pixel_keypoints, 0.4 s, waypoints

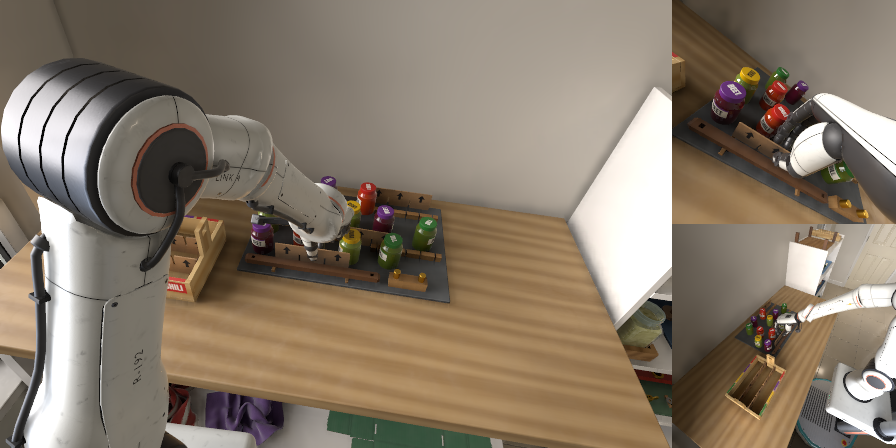R -51 59 940, -7 68 73, 13 -71 69, 13, tips 21 49 176, 34 83 177, 9 84 177, -14 57 94, -30 55 85. Base. Camera 743, 7 -74 -67

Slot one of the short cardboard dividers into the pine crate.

R480483500477540504479529496t500507500i500496500m500494500r500501500l500500499 B500500500
